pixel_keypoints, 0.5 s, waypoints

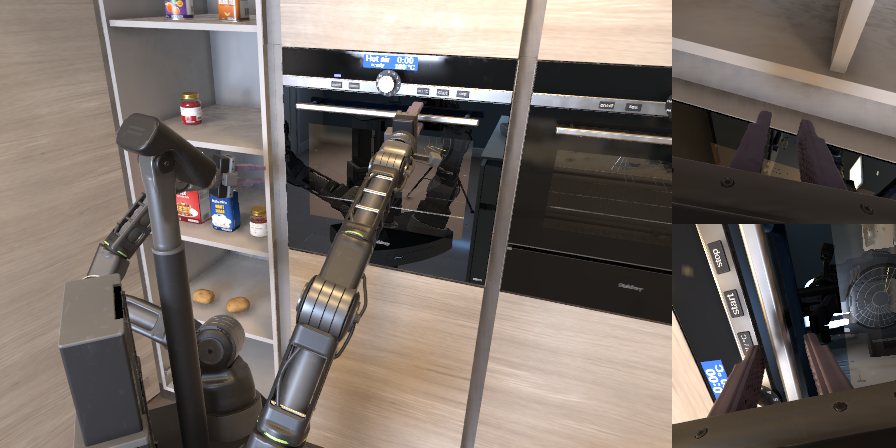R 196 -261 1246, 34 -57 75, 7 81 58, 42. L -221 -143 1481, 73 -11 67, 14 -94 -30, 28. Camera 1640, 1 -91 -41

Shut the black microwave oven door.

R558396444572341448571378449 L387427500424412500422437500
